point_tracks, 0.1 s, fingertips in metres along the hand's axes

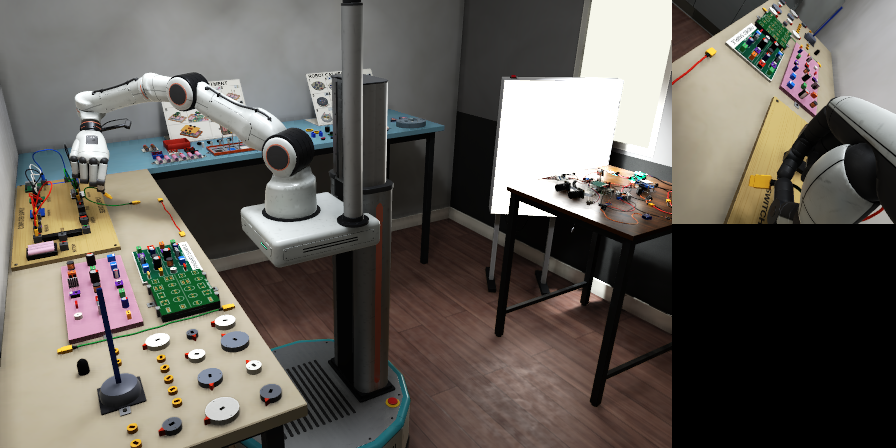R -753 -101 1734, -9 95 29, 36 30 -88, 0, tips 24 56 154, 27 73 157, 9 61 98, -14 58 88, -30 57 79. Base. Camera 1516, -2 -92 -39
0: (97.7, 154.2, 1.699)
1: (99.2, 190.6, 1.742)
2: (99.1, 192.2, 1.725)
3 thumb: (0.024, 0.056, 0.154)
4 index: (0.027, 0.073, 0.157)
5 middle: (0.009, 0.061, 0.098)
6 ring: (-0.014, 0.058, 0.088)
7 little: (-0.030, 0.057, 0.079)
base: (0.000, 0.000, 0.000)

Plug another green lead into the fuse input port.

0: (98.5, 151.3, 1.714)
1: (93.4, 187.0, 1.750)
2: (93.1, 188.5, 1.732)
3 thumb: (0.024, 0.059, 0.153)
4 index: (0.027, 0.070, 0.155)
5 middle: (0.009, 0.062, 0.099)
7 little: (-0.029, 0.057, 0.080)
